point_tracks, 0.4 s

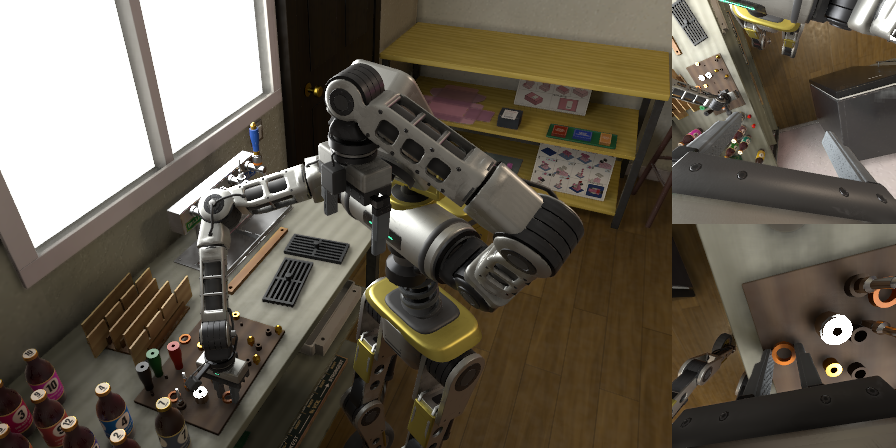R -260 411 1304, 1 81 59, -93 -21 31, 29. L 26 2 809, 1 81 59, 57 48 -67, 110. Base. Camera 1124, -1 -81 -59
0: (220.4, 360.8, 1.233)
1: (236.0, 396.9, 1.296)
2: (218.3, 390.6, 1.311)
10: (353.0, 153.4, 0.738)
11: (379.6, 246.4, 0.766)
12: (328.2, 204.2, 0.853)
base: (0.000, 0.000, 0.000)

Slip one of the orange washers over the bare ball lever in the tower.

0: (219.9, 353.3, 1.229)
1: (230.3, 388.0, 1.297)
2: (223.1, 385.4, 1.303)
10: (352.9, 153.4, 0.738)
11: (379.5, 246.4, 0.766)
12: (328.2, 204.2, 0.853)
